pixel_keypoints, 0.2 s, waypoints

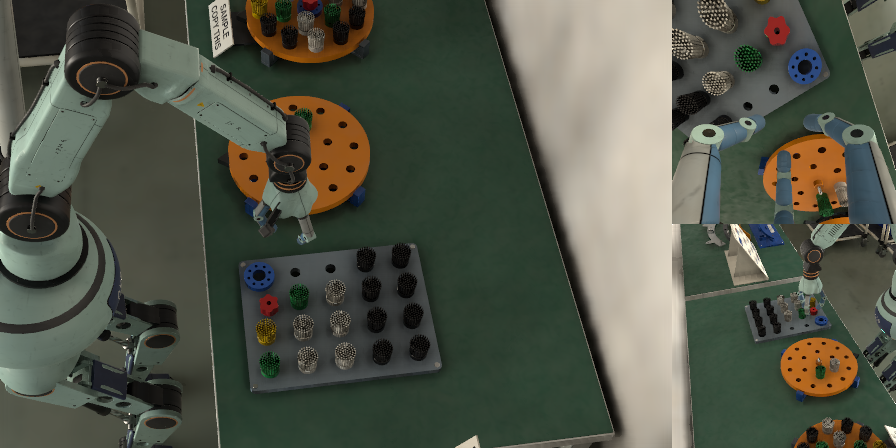R -82 2 1784, -2 52 86, -58 -71 41, 51, tips 0 -33 146, 29 17 146, -29 17 147. Base. Camera 1649, 3 -53 -85

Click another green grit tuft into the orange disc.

R457482486468554487448516486t500499499i500500500m500500500
